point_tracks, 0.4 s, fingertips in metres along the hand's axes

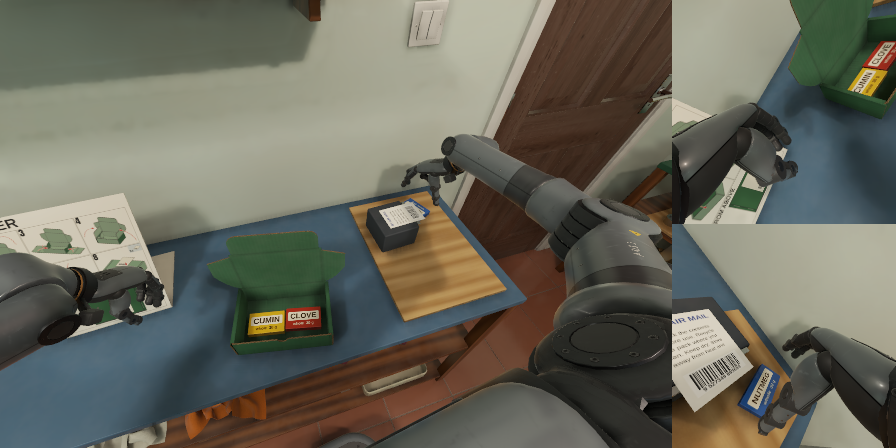R 266 -101 870, -2 66 75, -63 -59 51, 96, tips 16 -13 122, 29 106 123, 6 107 125, -13 40 67. L -390 173 565, -5 78 63, -24 60 -76, 26, tips 17 -25 124, 25 -68 125, 6 -68 125, -15 -69 121. Base. Camera 1447, 0 -68 -73
0: (430.2, 158.5, 0.780)
1: (434.9, 200.7, 0.840)
2: (405.7, 181.2, 0.899)
3 thumb: (0.016, -0.013, 0.122)
4 index: (0.029, 0.106, 0.123)
5 middle: (0.006, 0.107, 0.125)
6 ring: (-0.013, 0.040, 0.067)
10: (117.8, 268.3, 0.490)
11: (134.8, 317.9, 0.548)
12: (152.2, 299.0, 0.583)
13 thumb: (0.017, -0.025, 0.124)
14 index: (0.025, -0.068, 0.125)
15 middle: (0.006, -0.068, 0.125)
16 ring: (-0.015, -0.069, 0.121)
base: (0.000, 0.000, 0.000)

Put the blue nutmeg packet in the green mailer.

0: (428.3, 165.9, 0.799)
1: (433.0, 206.6, 0.859)
2: (404.6, 187.1, 0.918)
3 thumb: (0.017, -0.013, 0.122)
4 index: (0.030, 0.106, 0.123)
10: (117.9, 268.1, 0.491)
11: (134.9, 317.8, 0.548)
12: (152.4, 298.8, 0.584)
15 middle: (0.006, -0.069, 0.125)
16 ring: (-0.015, -0.068, 0.121)
